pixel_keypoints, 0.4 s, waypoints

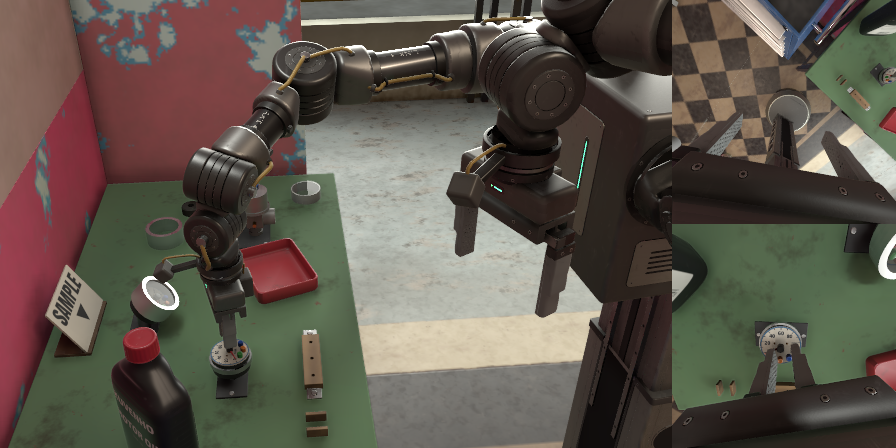R -173 177 1164, 0 84 54, -34 -51 79, 20. L 172 49 743, 1 84 54, -53 -46 72, 110. Base. Camera 862, -1 -84 -54

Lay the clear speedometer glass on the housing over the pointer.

R420512578433626555418574592 L681415501624524501712619501 B500500500
